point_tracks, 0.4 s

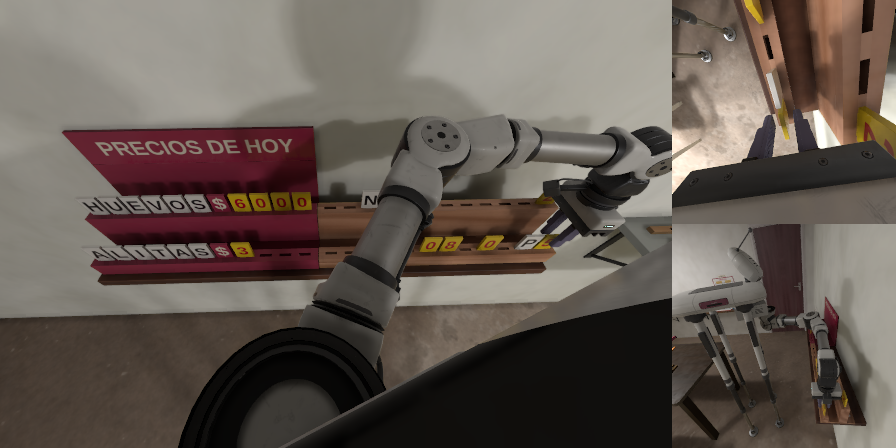R 494 27 578, 0 62 78, -3 -78 62, 26. Base. Head -23 52. Camera 1425, 0 -61 -79
0: (593.4, 198.0, 0.484)
1: (557.2, 243.3, 0.564)
2: (546.0, 226.9, 0.593)
base: (0.000, 0.000, 0.000)
head: (-0.400, 0.911)

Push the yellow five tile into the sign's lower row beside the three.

0: (587.9, 202.7, 0.495)
1: (550.1, 241.7, 0.582)
2: (545.4, 234.6, 0.595)
head: (-0.398, 0.911)
